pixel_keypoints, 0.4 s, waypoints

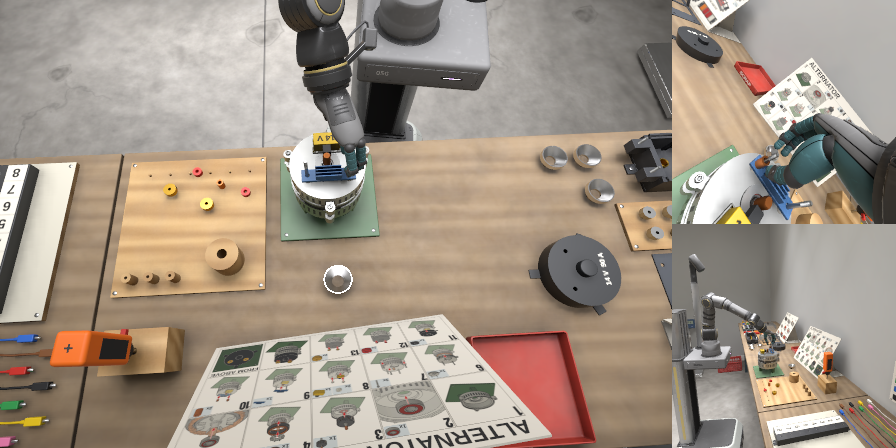R 20 -105 557, 2 41 91, 31 87 -39, 23, tips 13 22 104, 20 57 106, 5 57 105. Base. Camera 674, 1 -35 -94

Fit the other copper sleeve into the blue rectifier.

R461285443467357458472395454t500499500i500501500m500500500 B500500500
